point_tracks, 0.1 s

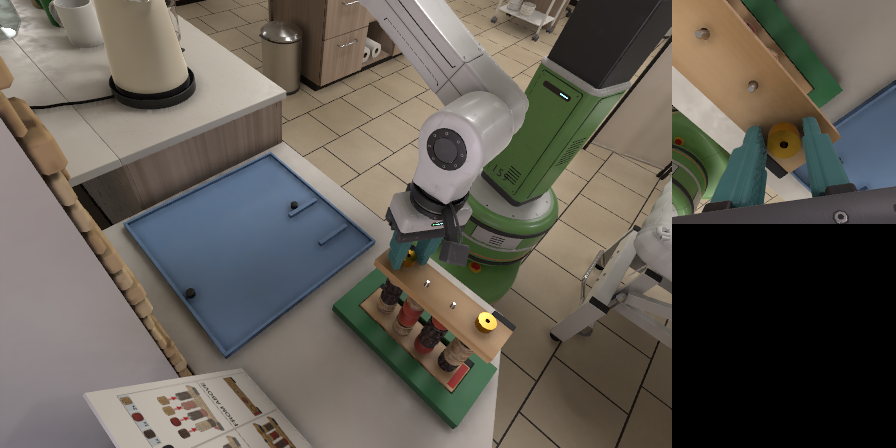R 111 49 565, -11 63 77, -96 12 -24, 33. Base. Camera 1366, 11 -63 -77
0: (432.3, 201.6, 0.473)
1: (423.3, 252.4, 0.571)
2: (391.6, 257.3, 0.559)
base: (0.000, 0.000, 0.000)

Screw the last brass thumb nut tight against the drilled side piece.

0: (432.4, 201.4, 0.472)
1: (417.6, 253.1, 0.568)
2: (397.8, 256.1, 0.561)
